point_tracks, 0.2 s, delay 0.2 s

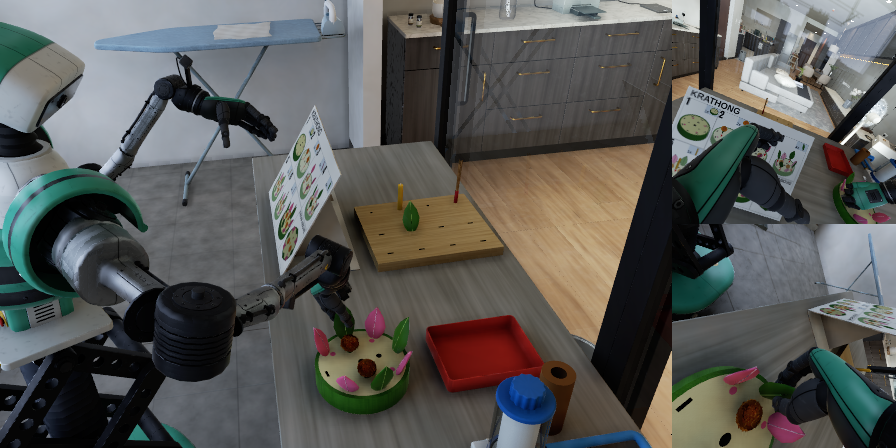R 15 189 1165, 46 76 45, -49 -21 85, 6, tips 15 33 125, 23 56 126, 6 53 125, -10 42 58, -22 41 52. L -193 -196 1318, 49 81 -33, -82 31 -48, 96, tips 15 12 123, 21 -106 124, 4 -106 125, -13 -107 122, -28 -104 102. Base. Camera 867, -3 -84 -54
0: (313.9, 274.5, 1.110)
1: (346.2, 320.7, 1.153)
2: (339.5, 316.1, 1.176)
3: (0.015, 0.033, 0.125)
4: (0.023, 0.056, 0.126)
5: (0.006, 0.053, 0.125)
6: (-0.010, 0.042, 0.058)
7: (-0.022, 0.041, 0.052)
10: (225.7, 96.2, 1.357)
11: (225.4, 141.9, 1.290)
12: (271.6, 129.6, 1.346)
13: (0.015, 0.012, 0.123)
14: (0.021, -0.106, 0.124)
15: (0.004, -0.106, 0.125)
16: (-0.013, -0.107, 0.122)
17: (-0.028, -0.104, 0.102)
base: (0.000, 0.000, 0.000)

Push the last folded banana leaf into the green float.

0: (311.5, 258.1, 1.099)
1: (348.4, 308.3, 1.128)
2: (333.6, 298.6, 1.178)
3: (0.015, 0.019, 0.125)
4: (0.024, 0.073, 0.125)
5: (0.006, 0.073, 0.125)
6: (-0.010, 0.040, 0.063)
7: (-0.022, 0.039, 0.057)
10: (225.6, 96.2, 1.357)
11: (225.2, 141.9, 1.290)
12: (271.5, 129.5, 1.345)
